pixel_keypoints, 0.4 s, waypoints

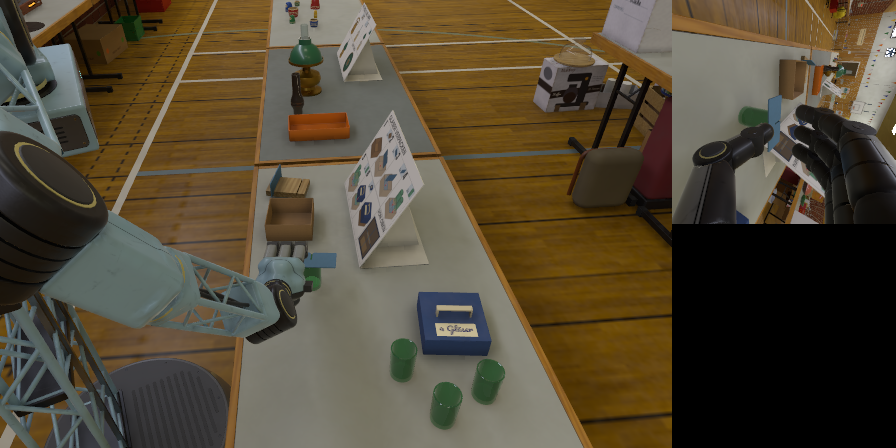R -105 95 1085, 5 -22 97, 0 -98 -22, 26, tips 0 -26 176, 30 23 178, 0 24 178, -30 23 178. Base. Camera 893, -1 -79 -62

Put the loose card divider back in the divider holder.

R449621564458588553456568548t500500500i500500500m500500500r500500500 B500500500
